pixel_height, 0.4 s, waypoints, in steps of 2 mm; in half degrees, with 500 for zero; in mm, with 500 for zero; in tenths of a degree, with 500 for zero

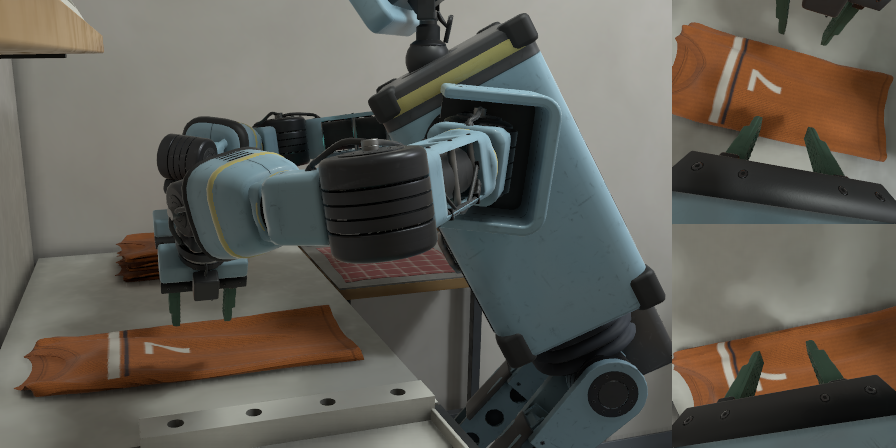R -234 358 1121, -5 98 17, 96 0 27, 60. L -192 355 966, -15 86 49, 96 1 28, 60. Base. Camera 1251, 0 23 97, 100 1 0

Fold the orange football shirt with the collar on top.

R193324410 L204361411500501500500
